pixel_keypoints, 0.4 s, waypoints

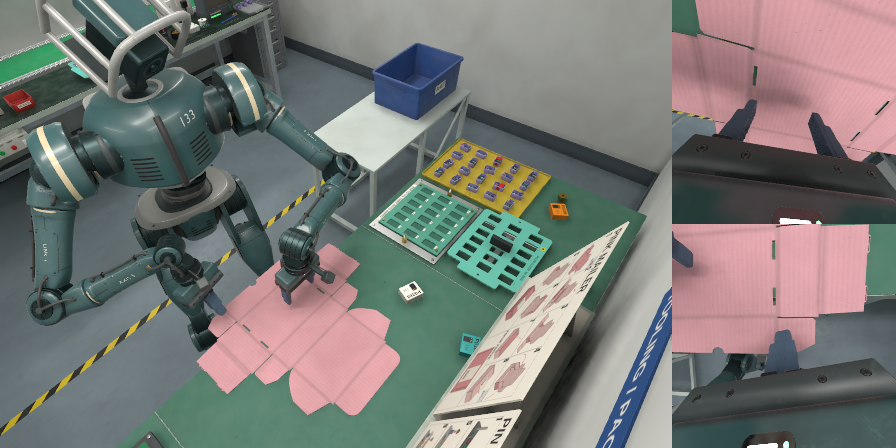R -294 218 1053, 40 75 52, -50 66 -56, 0. L -97 169 1081, -4 60 80, -65 59 -47, 73. Base. Camera 1755, -6 -67 -74

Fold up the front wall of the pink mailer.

R358552577390593563386602564 L444589483426646479462595496 B500500500
